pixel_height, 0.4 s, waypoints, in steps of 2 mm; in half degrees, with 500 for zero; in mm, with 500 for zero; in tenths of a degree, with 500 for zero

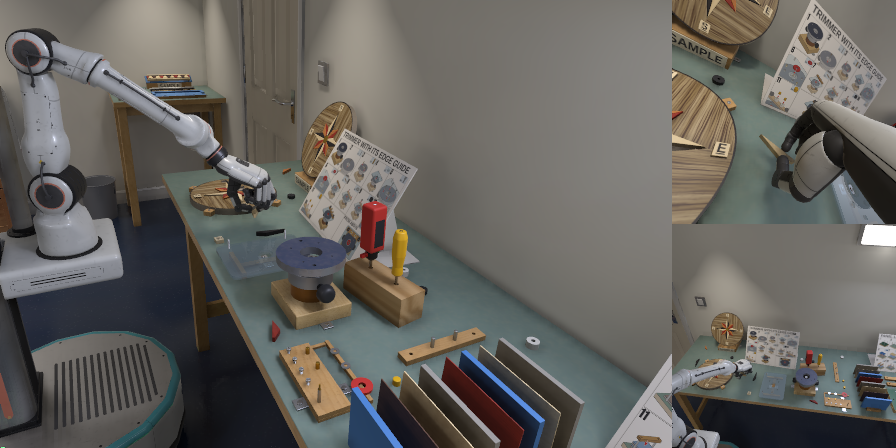R -218 576 1335, 9 100 1, 99 -9 7, 0, tips 24 50 154, 26 81 157, 9 62 97, -14 59 86, -31 57 78. Base. Camera 1434, 2 41 91, 100 -4 0

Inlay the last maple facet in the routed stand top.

R249195435500555501499t500502499i500498499m500500501r500500500l500500500 B500500500
